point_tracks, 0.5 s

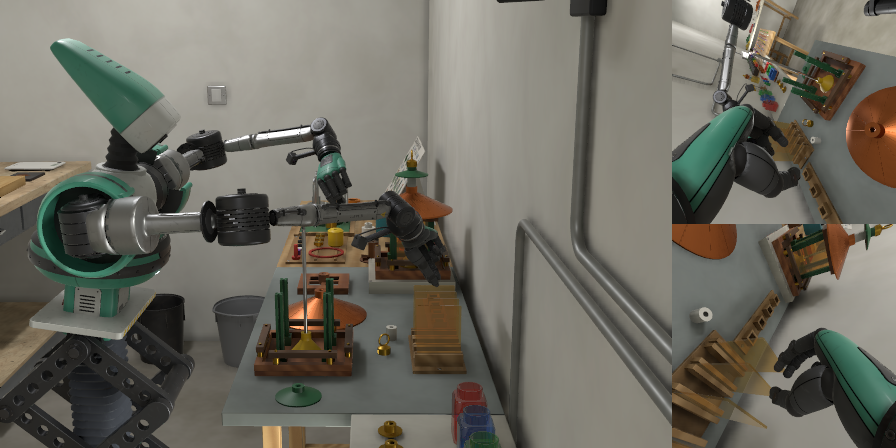R 210 117 1792, 51 84 18, 3 -23 97, 19, tips 15 30 124, 24 64 125, 6 63 125, -10 40 66, -21 39 60. L 11 -40 2034, 42 91 0, 24 -11 96, 18, tips 15 -24 124, 15 -70 126, 6 -43 74, -10 -40 66, -21 -39 59. Base. Camera 700, -1 -97 -23
0: (404.6, 230.6, 1.770)
1: (433.1, 279.9, 1.774)
2: (431.6, 274.6, 1.811)
3: (0.015, 0.030, 0.124)
4: (0.024, 0.064, 0.125)
5: (0.006, 0.063, 0.125)
6: (-0.010, 0.040, 0.066)
7: (-0.021, 0.039, 0.060)
10: (319.1, 162.2, 2.034)
11: (341.5, 206.0, 2.052)
12: (337.7, 207.5, 2.016)
13: (0.015, -0.024, 0.124)
14: (0.015, -0.070, 0.126)
15: (0.006, -0.043, 0.074)
16: (-0.010, -0.040, 0.066)
17: (-0.021, -0.039, 0.059)
base: (0.000, 0.000, 0.000)

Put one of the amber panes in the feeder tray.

0: (404.6, 230.6, 1.771)
1: (433.1, 280.0, 1.774)
2: (431.6, 274.6, 1.812)
3: (0.015, 0.030, 0.125)
5: (0.006, 0.064, 0.125)
6: (-0.010, 0.041, 0.066)
10: (319.6, 186.5, 2.048)
11: (341.8, 229.9, 2.065)
12: (338.0, 231.7, 2.028)
16: (-0.010, -0.040, 0.065)
17: (-0.022, -0.039, 0.059)
